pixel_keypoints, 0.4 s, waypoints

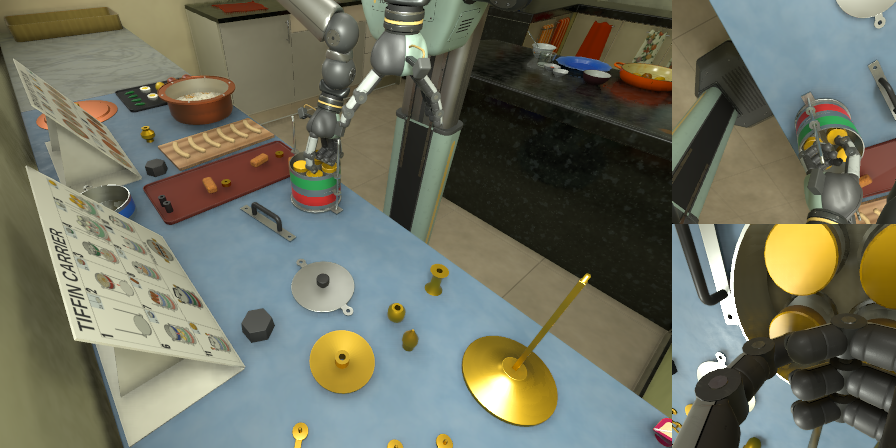R -56 -141 870, -27 88 40, 60 -17 78, 0, tips 0 3 143, 23 11 108, 0 11 108, -23 11 108. L 100 -192 630, -2 74 67, -98 10 -14, 126, tips 0 85 139, 23 -84 140, 0 -84 140, -23 -84 140. Base. Camera 1456, 2 -75 -67

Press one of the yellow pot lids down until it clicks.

R489353513475422514481421514t500493507i500501500m500501500r500500500 L561238498513347498589340498t500500499i500499500m500500500r500500500 B500500500
